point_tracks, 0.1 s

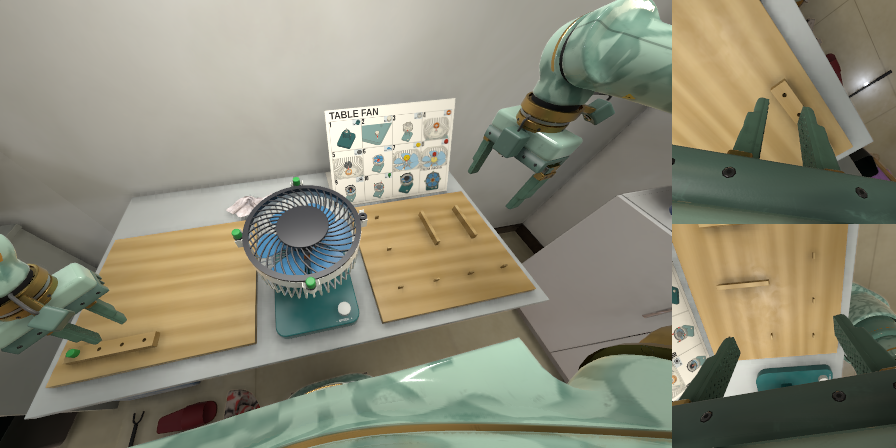R 302 -77 428, 0 61 79, 33 75 -58, 92. L -403 179 391, 7 67 74, -60 63 -50, 30. Base. Camera 1365, 0 -61 -79
0: (537.8, 121.8, 0.333)
1: (472.7, 165.1, 0.460)
2: (516.2, 203.0, 0.396)
10: (29.3, 296.9, 0.302)
11: (87.5, 338.5, 0.378)
12: (119.5, 314.0, 0.403)
base: (0.000, 0.000, 0.000)

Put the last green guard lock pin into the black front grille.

0: (537.6, 121.9, 0.333)
1: (472.6, 165.2, 0.460)
2: (516.1, 203.0, 0.396)
10: (7.8, 309.9, 0.321)
11: (66.9, 346.5, 0.398)
12: (99.3, 324.1, 0.421)
